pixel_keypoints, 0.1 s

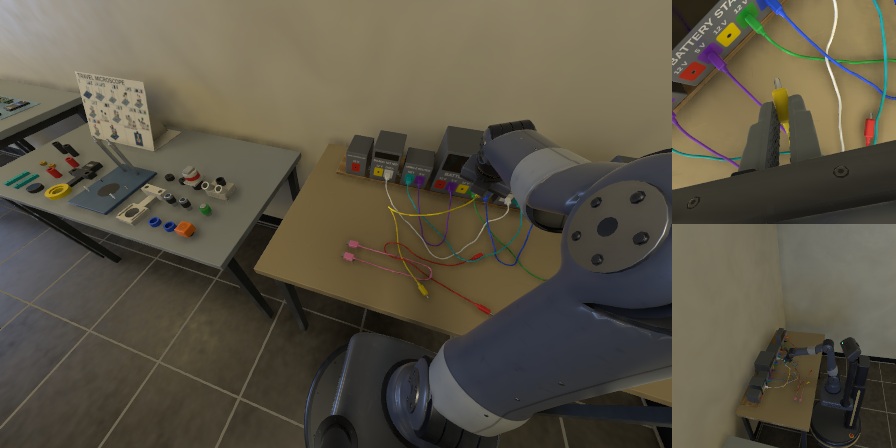R 389 -86 603, 37 26 89, 70 56 -45, 11. Base. Camera 593, 0 -61 -79

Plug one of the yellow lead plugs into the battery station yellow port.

R652442590632462578639465591 B500500500
